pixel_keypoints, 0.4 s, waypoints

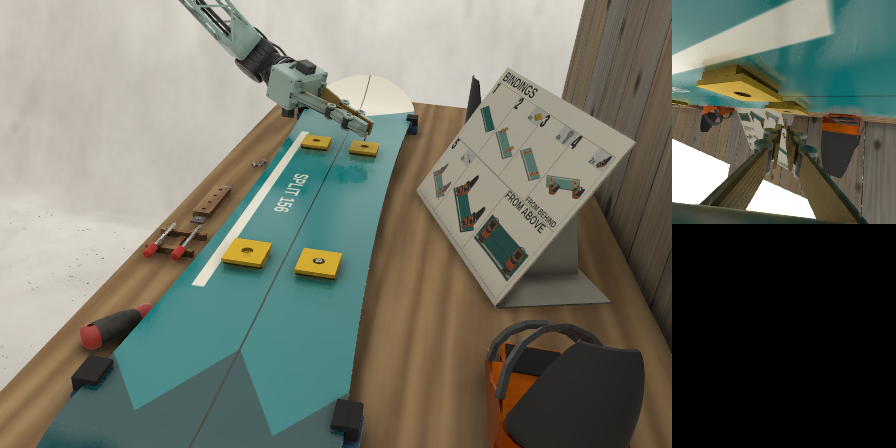R 55 -219 1363, 73 54 -42, 64 -31 70, 9. Base. Camera 483, 7 -89 -46

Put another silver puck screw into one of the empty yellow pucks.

R485323505521362508526359503 B500500500
